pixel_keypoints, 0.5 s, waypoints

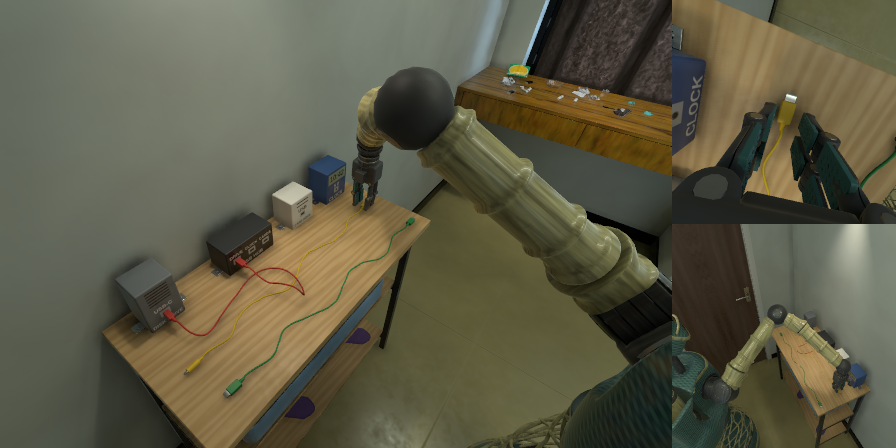R 90 -77 1135, -4 76 65, 83 39 -40, 29. Base. Camera 1511, 5 -76 -65

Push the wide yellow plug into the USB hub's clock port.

R529423511520466510532474510 B500500500
